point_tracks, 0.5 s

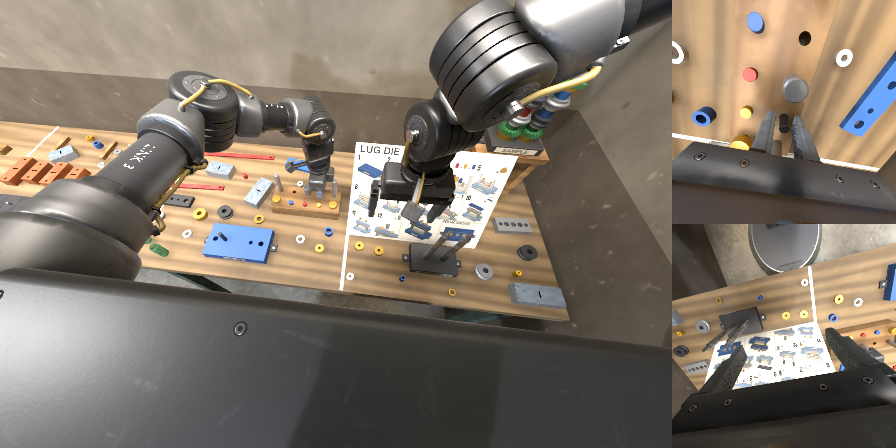R 134 -22 472, 0 48 88, -99 -10 6, 110. L -52 -112 794, 0 47 88, 12 -87 47, 24. Base. Camera 701, 0 -48 -88
0: (418.8, 173.2, 0.367)
1: (432.3, 215.6, 0.468)
2: (368.5, 209.3, 0.476)
10: (318.0, 166.9, 0.688)
11: (321.0, 185.7, 0.804)
12: (319.1, 195.9, 0.784)
base: (0.000, 0.000, 0.000)

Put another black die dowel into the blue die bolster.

0: (418.6, 173.3, 0.367)
1: (432.1, 215.7, 0.468)
2: (368.3, 209.3, 0.476)
10: (317.9, 165.7, 0.684)
11: (320.5, 187.5, 0.794)
12: (319.6, 192.2, 0.785)
